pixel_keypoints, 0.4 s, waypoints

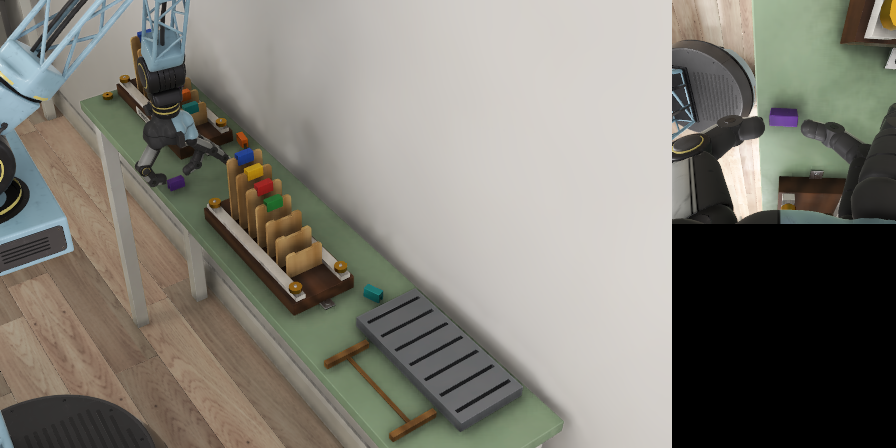R -369 -108 2106, 0 77 64, 82 -36 44, 42, tips 0 -35 158, 30 125 157, 0 30 160, -30 124 157. Base. Camera 1284, 0 -77 -63

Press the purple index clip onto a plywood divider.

R334369503333438506348430500t500507500i500500500m500492500r500500500 B500500500
